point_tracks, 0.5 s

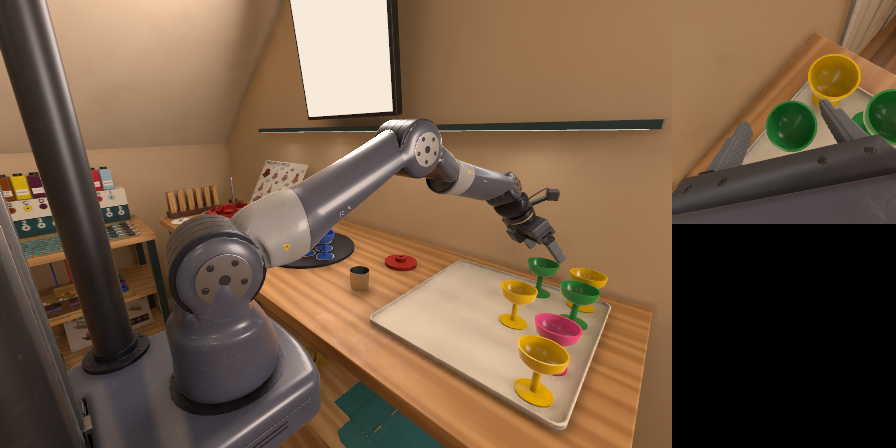R 546 69 792, 67 68 30, 13 29 -95, 87. Base. Camera 445, -2 -95 -30
0: (521.1, 217.8, 0.756)
1: (528.2, 242.1, 0.842)
2: (560.3, 257.3, 0.741)
base: (0.000, 0.000, 0.000)

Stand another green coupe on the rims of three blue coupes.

0: (522.3, 230.4, 0.762)
1: (529.5, 253.3, 0.847)
2: (560.5, 269.7, 0.749)
